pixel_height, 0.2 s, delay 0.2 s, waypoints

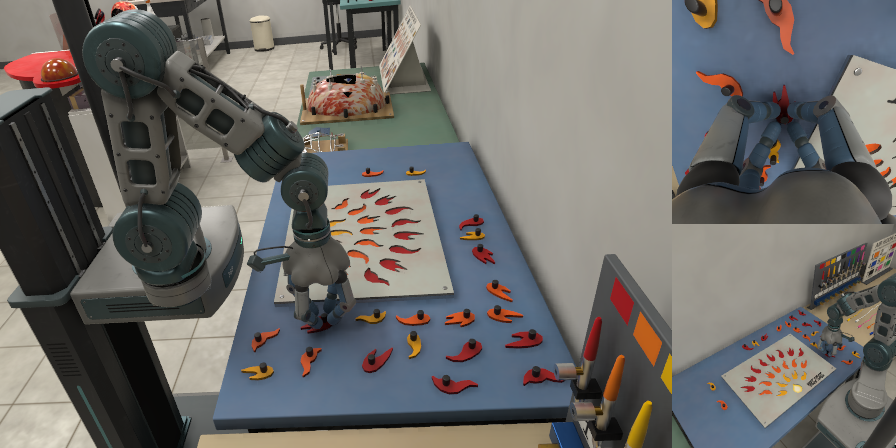R -78 614 685, 0 100 0, 51 0 86, 20, tips 0 -20 157, 20 0 158, 0 19 157, -19 0 157. Base. Camera 642, -5 53 85, 100 9 0

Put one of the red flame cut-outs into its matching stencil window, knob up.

R322314021500500500501t500500500i500500500m500500500r500500500 B500500500
